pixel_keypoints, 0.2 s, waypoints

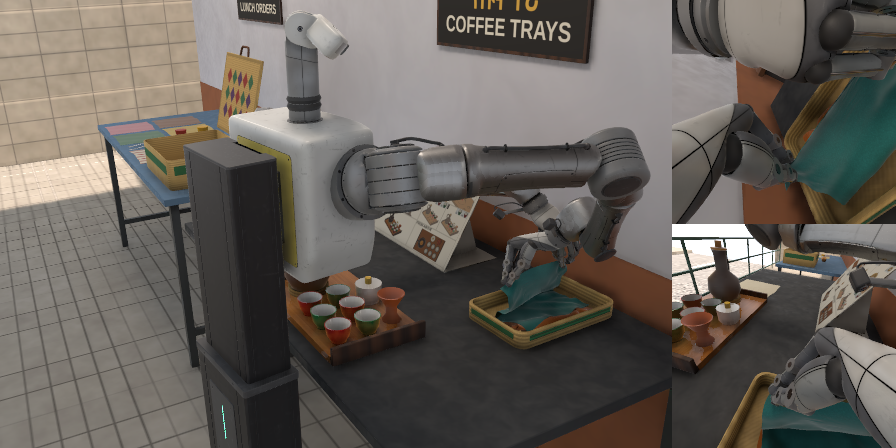R 415 134 1594, -38 92 13, -45 -30 84, 0, tips 18 45 135, 26 52 135, 6 51 136, -11 51 132. L 576 92 1680, 40 77 50, -45 -31 84, 0, tips 17 -44 136, 25 -54 136, 7 -52 136, -11 -51 131. Base. Camera 828, -4 -93 -36

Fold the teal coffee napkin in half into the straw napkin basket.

R687506507669576507664571507t503520493i497491496m500494497r500500500 L708491509717544508722547508t503478492i497512496m499506497r500499500 B500500500
